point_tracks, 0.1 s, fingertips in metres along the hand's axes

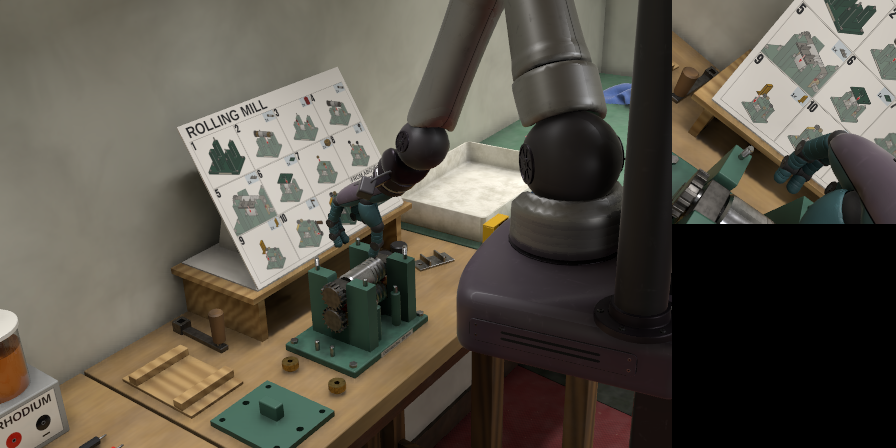R 35 33 1413, 3 86 51, -78 -30 55, 50, tips 15 14 124, 23 80 126, 7 78 125, -10 40 66, -21 39 59. Camera 798, -6 -91 -42
0: (354.8, 178.3, 1.352)
1: (373.0, 249.9, 1.394)
2: (339.5, 236.6, 1.432)
3 thumb: (0.015, 0.014, 0.124)
4 index: (0.023, 0.080, 0.126)
5 middle: (0.007, 0.078, 0.125)
6 ring: (-0.010, 0.040, 0.066)
7 little: (-0.021, 0.039, 0.059)

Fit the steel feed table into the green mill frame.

0: (354.8, 178.3, 1.352)
1: (375.9, 251.0, 1.390)
2: (336.7, 235.5, 1.435)
3 thumb: (0.015, -0.006, 0.125)
4 index: (0.018, 0.100, 0.126)
5 middle: (0.005, 0.049, 0.096)
6 ring: (-0.010, 0.041, 0.065)
